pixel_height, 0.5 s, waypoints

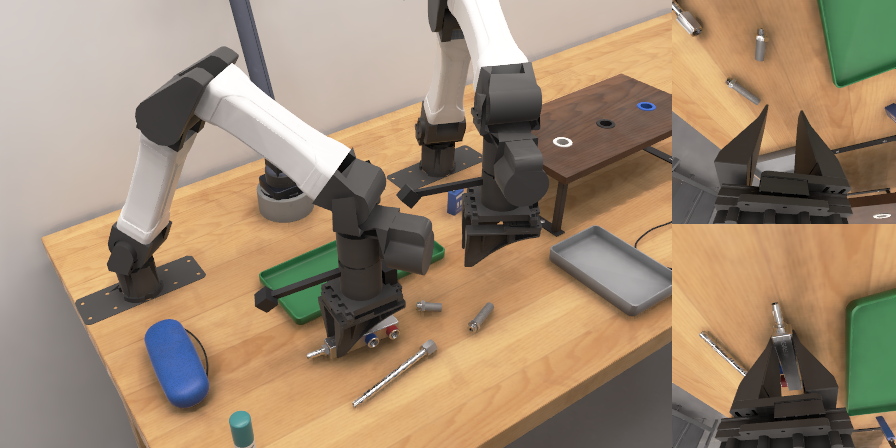R -37 751 733, 2 100 1, -45 0 89, 22. L 160 688 854, 3 100 0, 6 0 100, 40. Camera 767, -3 59 80, 100 5 0

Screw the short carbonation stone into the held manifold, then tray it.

R326294078486481460490 L467250078500500500500
